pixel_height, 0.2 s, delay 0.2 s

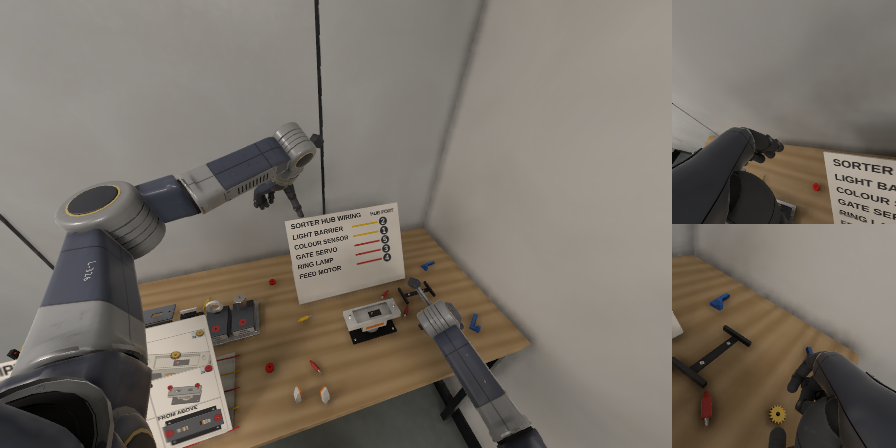R 294 689 411, -12 96 25, 90 0 44, 26, tips 16 19 107, 16 75 108, 7 44 74, -10 40 66, -21 39 60. L -144 372 563, 11 99 11, 83 -3 -56, 96, tips 15 12 123, 21 -106 124, 4 -106 125, -13 -107 122, -28 -104 102. Base. Camera 755, 0 61 79, 100 0 0

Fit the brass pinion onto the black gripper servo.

R435328023499498499496t500502499i500497499m500500500r500500499l500500500 L283206383 B500500500
